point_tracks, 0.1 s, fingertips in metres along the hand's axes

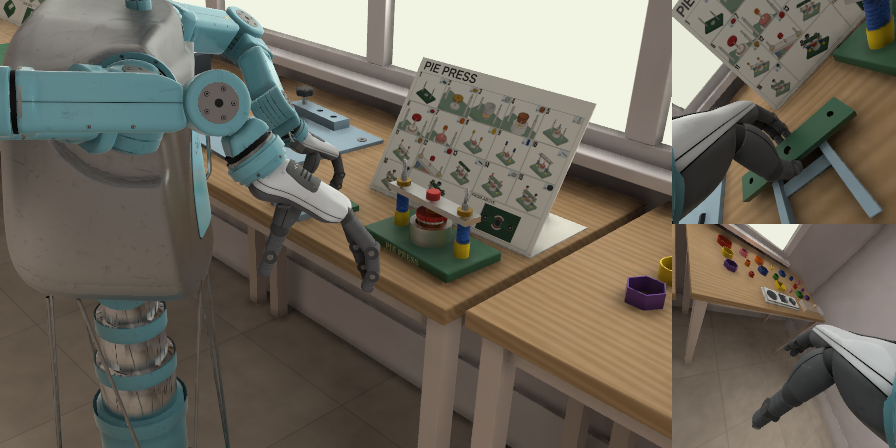R -22 53 913, -2 90 44, 99 8 -12, 96, tips 15 -12 123, 21 106 124, 4 106 125. L -28 -69 1685, 0 89 45, -81 26 -53, 34, tips 15 -22 124, 24 -71 125, 6 -71 125. Base. Camera 710, 1 -90 -44
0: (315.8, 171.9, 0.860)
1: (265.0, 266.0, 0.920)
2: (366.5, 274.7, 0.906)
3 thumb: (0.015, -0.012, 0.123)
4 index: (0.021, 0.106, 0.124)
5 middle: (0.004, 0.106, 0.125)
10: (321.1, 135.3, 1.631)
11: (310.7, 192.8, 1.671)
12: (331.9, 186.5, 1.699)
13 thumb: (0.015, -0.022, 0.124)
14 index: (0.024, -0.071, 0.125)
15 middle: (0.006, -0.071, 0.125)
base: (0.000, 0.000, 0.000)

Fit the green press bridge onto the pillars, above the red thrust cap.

0: (315.6, 171.7, 0.860)
1: (264.8, 265.9, 0.920)
2: (366.3, 274.5, 0.906)
10: (321.1, 134.3, 1.630)
11: (314.0, 190.9, 1.674)
12: (328.8, 186.5, 1.694)
13 thumb: (0.018, -0.051, 0.115)
14 index: (0.022, -0.057, 0.121)
15 middle: (0.005, -0.058, 0.120)
